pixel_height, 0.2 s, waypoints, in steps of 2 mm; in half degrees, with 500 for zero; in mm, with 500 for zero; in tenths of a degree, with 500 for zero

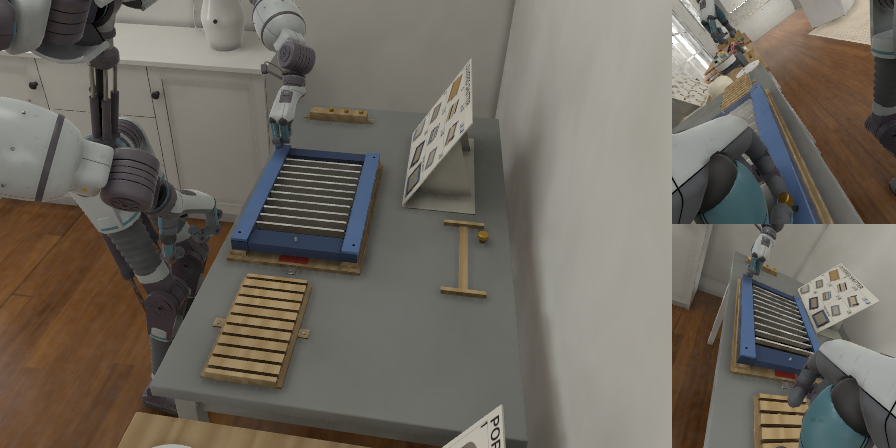R -271 745 934, 0 100 0, 61 0 79, 29, tips 24 24 134, 24 93 136, 9 55 93. L -148 868 1567, 1 100 -4, 18 4 98, 1, tips 24 -42 133, 27 -70 135, 9 -56 78. Base. Camera 1736, 0 59 81, 100 0 0

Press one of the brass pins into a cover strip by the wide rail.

R194248496500500500501t500500500i500501500m500500499 L283146432500500500499t501496499i500504498m500500500 B500500500
